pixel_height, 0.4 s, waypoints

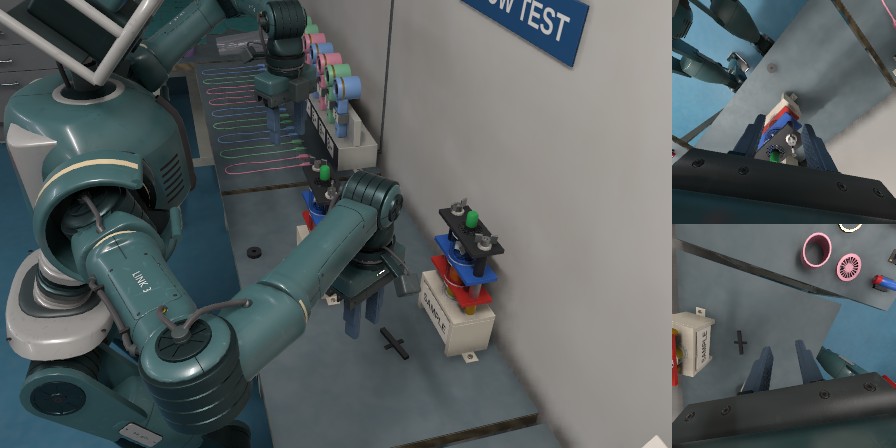R 54 594 593, 0 100 0, -70 0 -71, 32. L -78 495 986, 1 100 0, 70 0 71, 50. Base. Camera 790, 2 58 81, 100 -3 0

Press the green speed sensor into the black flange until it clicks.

R362320196 L275124299500500501500 B500500500
